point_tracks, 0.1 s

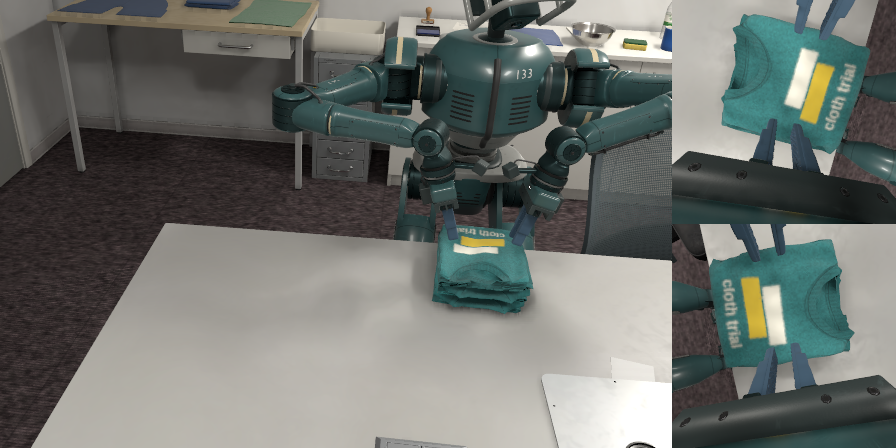R 239 13 1402, 27 87 42, -6 45 -89, 20. L 371 25 1390, -32 84 44, 7 -44 89, 20. Base. Camera 1559, 3 -86 -51
0: (439.3, 177.4, 1.351)
1: (450.1, 225.1, 1.420)
2: (451.9, 234.0, 1.384)
10: (543.2, 184.5, 1.338)
11: (514.7, 230.7, 1.408)
12: (518.0, 239.6, 1.373)
base: (0.000, 0.000, 0.000)

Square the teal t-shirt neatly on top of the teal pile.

0: (439.7, 185.9, 1.327)
1: (450.6, 234.1, 1.395)
2: (452.2, 242.4, 1.364)
10: (545.5, 193.0, 1.314)
11: (516.3, 239.5, 1.383)
12: (519.3, 247.9, 1.352)
